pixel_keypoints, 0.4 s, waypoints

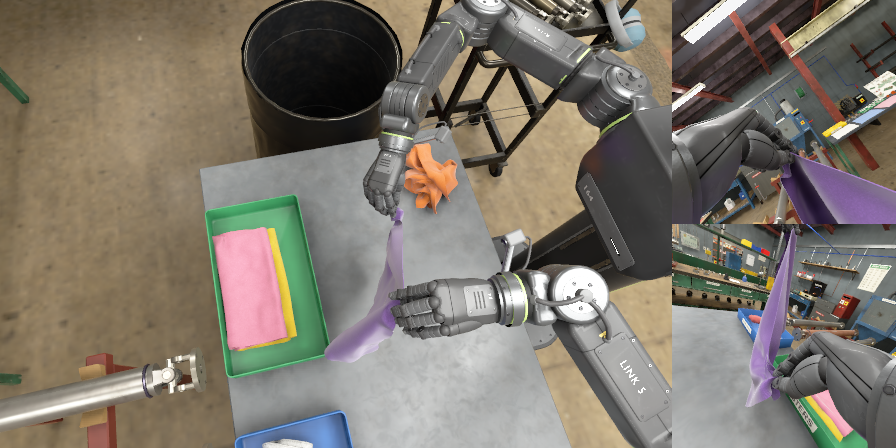R 108 -26 821, 16 73 67, -56 62 -54, 0, tips 12 34 104, 17 43 106, 4 40 105, -11 38 102, -24 40 91. L 80 100 549, -76 23 61, 64 12 76, 0, tips 12 -36 105, 20 -40 105, 2 -39 106, -11 -38 102, -24 -40 92. Base. Camera 1809, 6 -37 -93

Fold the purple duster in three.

R550403499t502516493i500488495m501496498 L651594500t502482493i497510496m502506497r500500500l500500500 B500500500
